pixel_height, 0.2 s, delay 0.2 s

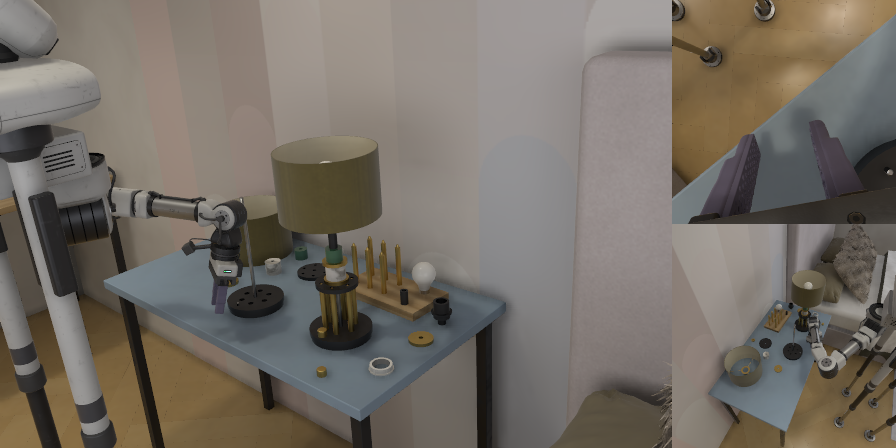R -346 719 1426, -25 96 -9, -33 1 94, 40. Base. Camera 802, -3 35 94, 100 8 0

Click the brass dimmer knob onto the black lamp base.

R231316065496463506500 B500500500
